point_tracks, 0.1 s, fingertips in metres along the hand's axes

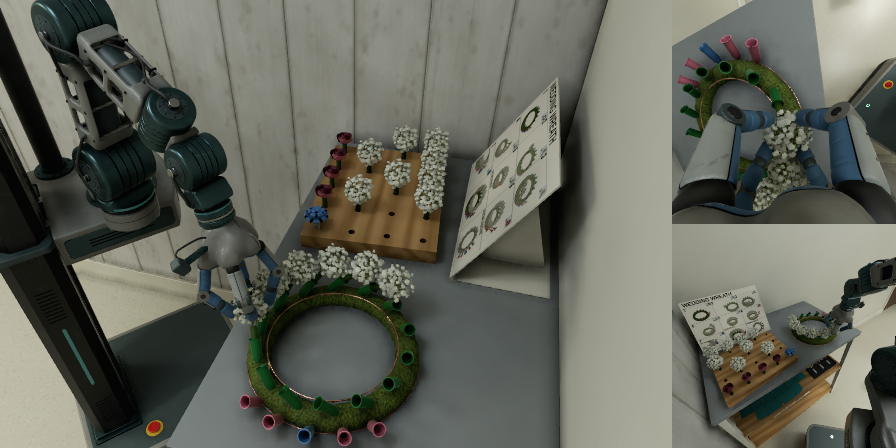R -147 134 921, 24 87 42, -21 -38 90, 45, tips 0 -29 156, 33 0 156, 0 35 158, -31 0 157. Base. Camera 796, -2 -76 -65
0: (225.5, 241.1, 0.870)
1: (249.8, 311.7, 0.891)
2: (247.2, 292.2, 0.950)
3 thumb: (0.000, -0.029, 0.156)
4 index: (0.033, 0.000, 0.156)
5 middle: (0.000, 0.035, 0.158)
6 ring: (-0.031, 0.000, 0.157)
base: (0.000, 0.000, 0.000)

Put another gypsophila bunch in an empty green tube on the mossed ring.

0: (225.9, 243.8, 0.870)
1: (250.2, 311.8, 0.898)
2: (248.1, 296.7, 0.943)
3 thumb: (0.000, -0.019, 0.152)
4 index: (0.013, 0.006, 0.148)
5 middle: (0.003, 0.008, 0.146)
6 ring: (-0.013, 0.006, 0.150)
